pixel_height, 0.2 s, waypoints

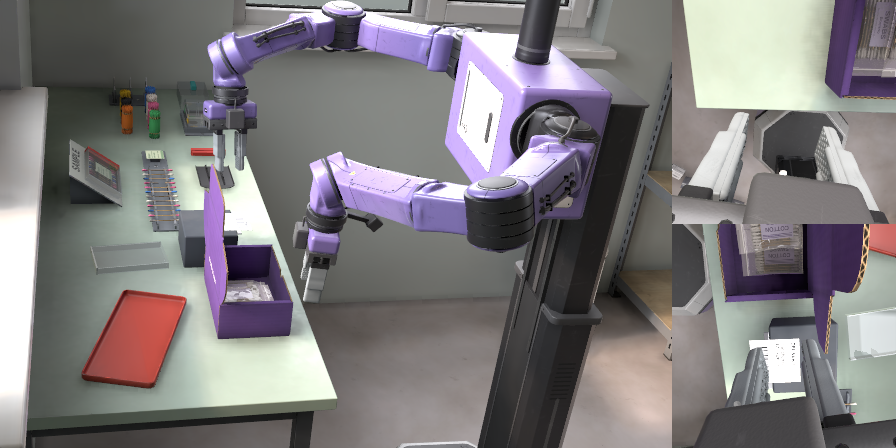R -127 772 1714, 6 98 -18, -93 -1 -36, 30. L 48 855 1423, -9 100 4, -10 -5 99, 56. Base. Camera 1011, 5 46 89, 99 -11 0

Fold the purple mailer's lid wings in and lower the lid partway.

R210167223494512498496 L302274174501521503496 B500500500
